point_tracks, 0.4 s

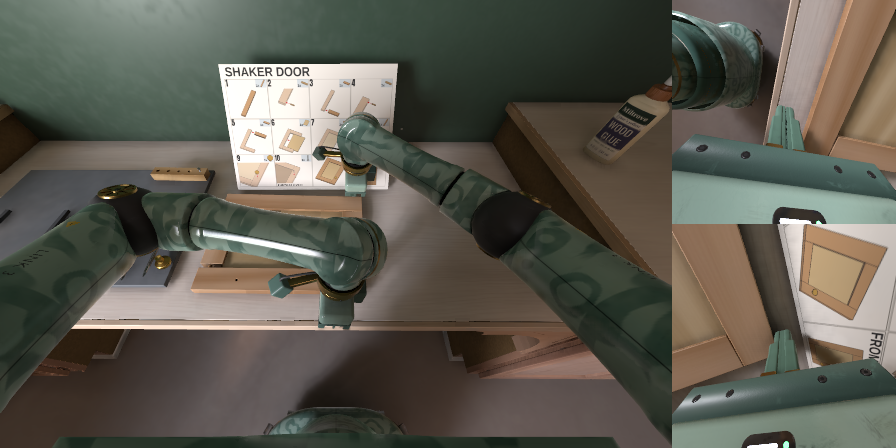R 46 -87 670, 1 38 93, 3 -93 38, 0. L -13 157 466, -13 61 78, 1 -79 61, 0. Base. Head 0 53. Camera 1271, 0 -60 -80
0: (355.5, 163.5, 0.559)
1: (352.3, 193.7, 0.666)
2: (352.4, 187.2, 0.674)
10: (337.1, 279.9, 0.372)
11: (328.1, 302.4, 0.472)
12: (327.8, 313.2, 0.460)
base: (0.000, 0.000, 0.000)
head: (0.000, 0.922)

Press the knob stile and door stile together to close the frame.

0: (341.7, 153.6, 0.522)
1: (340.6, 188.2, 0.628)
2: (340.7, 181.4, 0.636)
10: (324.6, 285.5, 0.356)
11: (317.8, 305.0, 0.459)
12: (317.1, 319.1, 0.444)
head: (-0.001, 0.922)
